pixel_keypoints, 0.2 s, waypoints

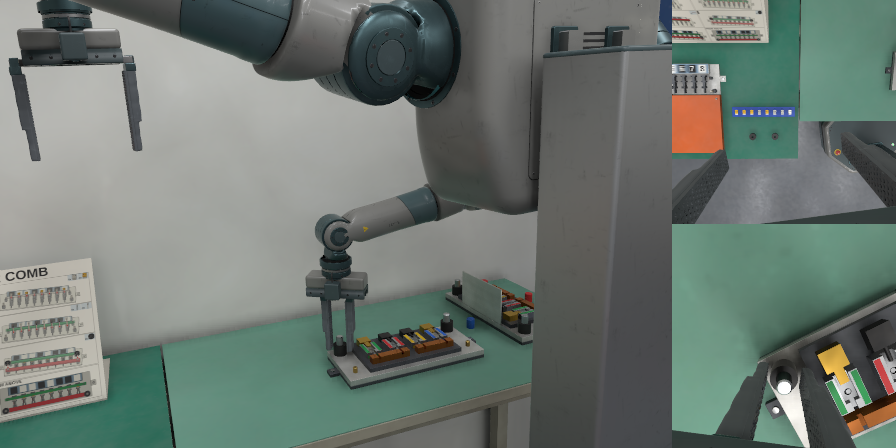R 9 268 1232, 5 97 24, 96 2 -27, 36. L -369 -114 819, 5 97 25, 88 -16 45, 128. Base. Camera 608, -5 -97 -25

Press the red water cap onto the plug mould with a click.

R500589496491664496515666496 L239260500 B500500500
